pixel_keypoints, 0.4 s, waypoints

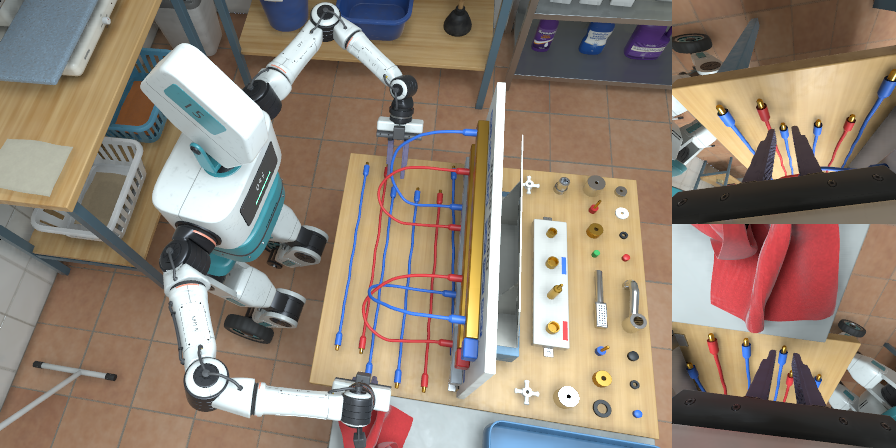R 76 393 1277, 14 9 99, -98 -12 15, 28. L 180 -152 1533, -2 87 50, 98 11 -15, 28. Base. Camera 2159, -8 -43 -90

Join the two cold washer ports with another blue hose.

R527733533540721530522716530 L561389503563444504551442503 B500500500
